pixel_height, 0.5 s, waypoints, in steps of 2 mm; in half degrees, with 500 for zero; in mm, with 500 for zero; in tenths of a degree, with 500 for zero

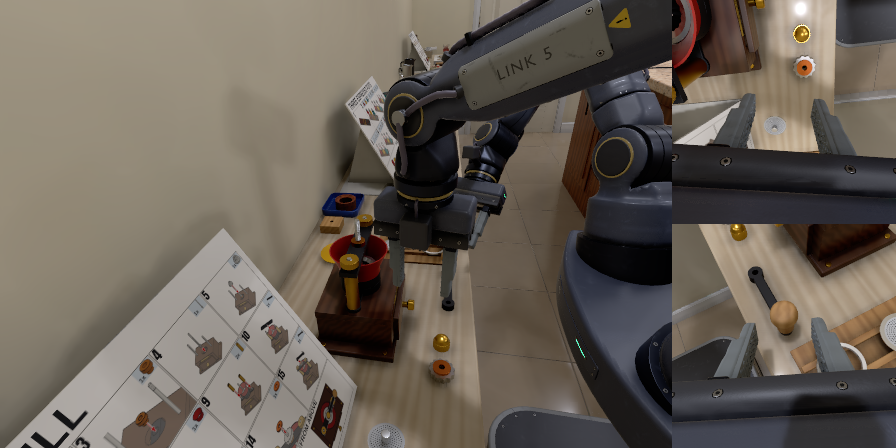R 202 415 633, -48 64 -60, -78 0 62, 50. L 83 320 392, -1 100 0, 90 1 -44, 52. Base. Camera 1285, -5 50 87, 100 9 0

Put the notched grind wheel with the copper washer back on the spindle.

R456237435 L442340434499408499500 B500500500
